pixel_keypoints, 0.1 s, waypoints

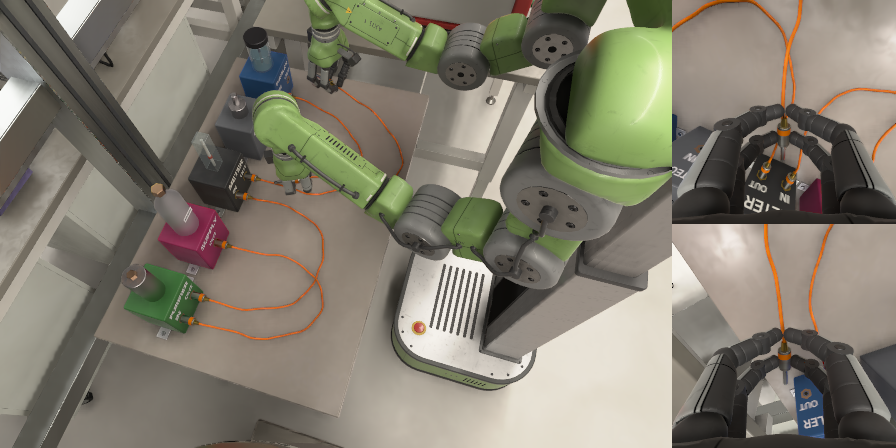R -11 -342 1129, 6 42 91, -64 71 -28, 0, tips 19 -9 145, 18 7 144, -18 14 146, -18 -13 146. L -79 -100 1023, 8 30 95, 10 95 -30, 0, tips 19 9 145, 18 -7 144, -18 -13 146, -18 13 146. Base. Camera 962, -6 -42 -90

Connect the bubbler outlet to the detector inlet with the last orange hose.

R477225510484279509481285510t500509495i500487493m500481491r500519491 L447355535457396533458388531t500492496i500512494m500519492r500481491 B500500500
